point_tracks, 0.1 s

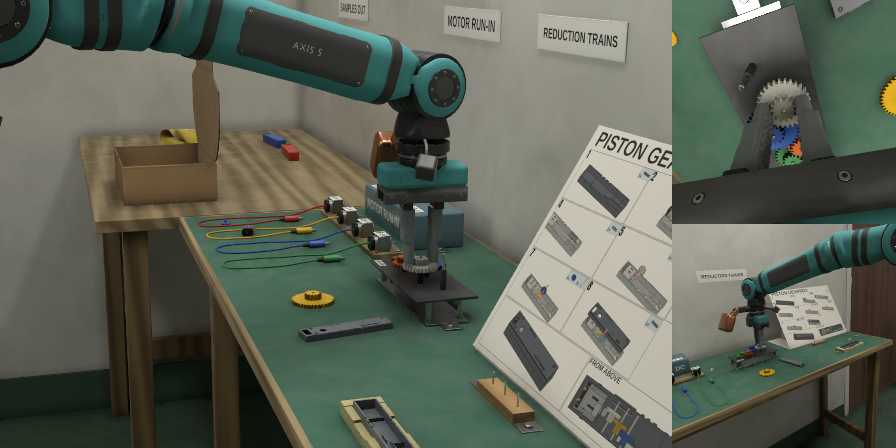R 113 38 1346, 0 97 25, -98 5 -19, 22. Base. Camera 439, 0 -97 -24
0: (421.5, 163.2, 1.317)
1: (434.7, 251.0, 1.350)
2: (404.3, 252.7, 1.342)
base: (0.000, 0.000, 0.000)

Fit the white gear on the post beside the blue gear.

0: (421.5, 163.2, 1.317)
1: (430.7, 251.3, 1.349)
2: (408.2, 252.5, 1.343)
